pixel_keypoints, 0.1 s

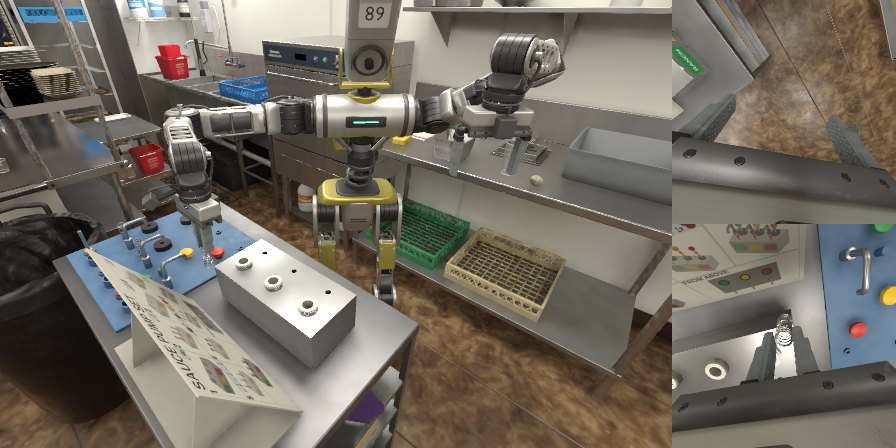R -302 47 751, -4 86 51, -74 -37 56, 21. L 301 -113 667, 0 83 55, 100 -2 4, 110. Base. Camera 646, 0 -83 -55

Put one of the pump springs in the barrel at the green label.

R381466472391540480386535465 L661327499 B500500500
